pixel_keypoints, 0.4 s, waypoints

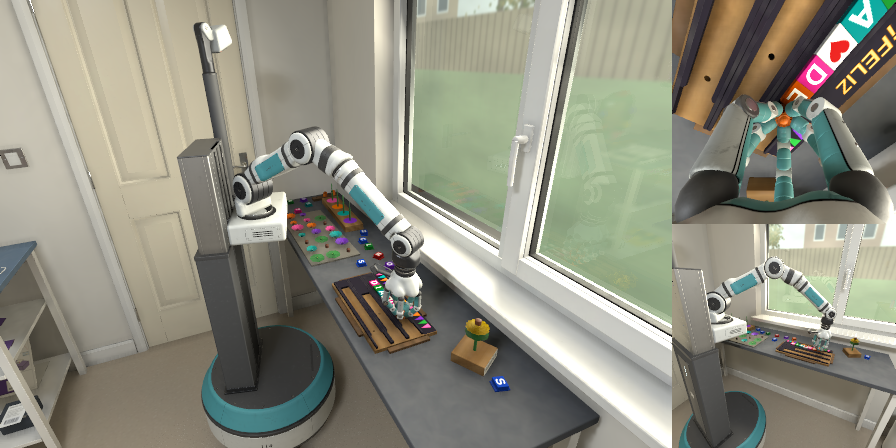R 198 263 1147, 2 86 51, 100 -4 2, 16, tips 0 -17 146, 15 -5 146, 9 13 146, -10 13 146, -16 -5 146. Base. Camera 776, -6 -90 -42

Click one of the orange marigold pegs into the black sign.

R566582502560629502568628502t500505497i492503496m496494496r504493496l508502496 B500500500
